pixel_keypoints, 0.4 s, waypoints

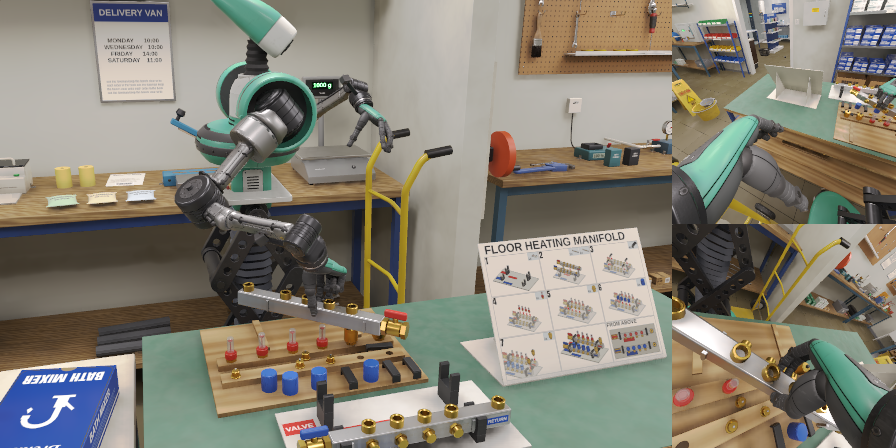R -37 175 1337, -1 95 31, 40 -28 87, 28, tips 15 24 124, 25 67 125, 7 67 126, -10 43 56, -22 41 51. L 94 -238 1863, -26 95 -19, -86 -14 50, 96, tips 15 12 123, 21 -106 124, 4 -106 125, -13 -107 122, -28 -104 102. Base. Camera 724, 1 -95 -31

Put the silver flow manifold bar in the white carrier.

R501550458493633468508629448t505537485i497481493m498481491r501500500l501499501 L540326501513378501547383501 B500500500
